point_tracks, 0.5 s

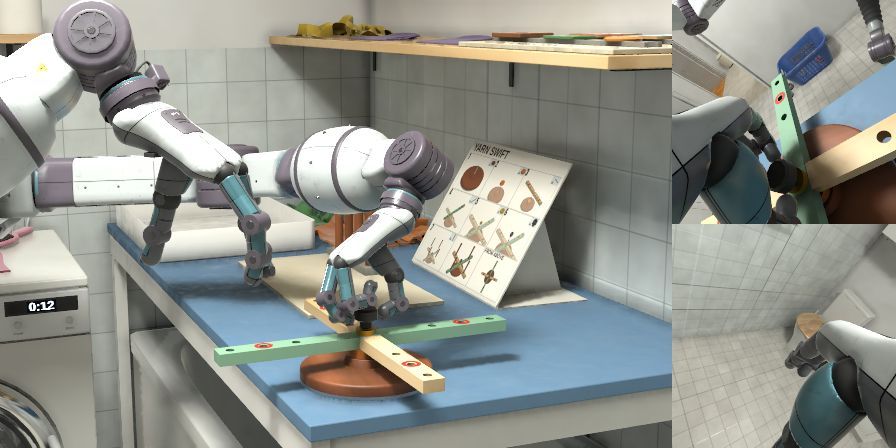R -140 35 1193, 1 98 19, 87 8 -49, 119, tips 21 -14 152, 30 130 154, 6 130 155. L 49 146 1663, 15 99 -1, 85 -12 50, 26, tips 24 -26 133, 25 -90 135, 9 -55 93. Camera 547, -1 -98 -19
0: (199.1, 144.0, 1.169)
1: (152.0, 249.9, 1.227)
2: (257.8, 262.7, 1.158)
3: (0.021, -0.014, 0.152)
4: (0.030, 0.130, 0.154)
5: (0.006, 0.130, 0.155)
10: (356.0, 241.5, 1.664)
11: (380.8, 318.9, 1.674)
12: (354.7, 324.0, 1.651)
13: (0.024, -0.026, 0.133)
14: (0.025, -0.090, 0.135)
15: (0.009, -0.055, 0.093)

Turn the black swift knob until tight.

0: (199.3, 143.5, 1.170)
1: (152.2, 249.4, 1.227)
2: (257.9, 262.1, 1.159)
10: (349.0, 243.0, 1.651)
11: (371.7, 315.9, 1.689)
12: (367.4, 324.1, 1.645)
13: (0.025, -0.026, 0.133)
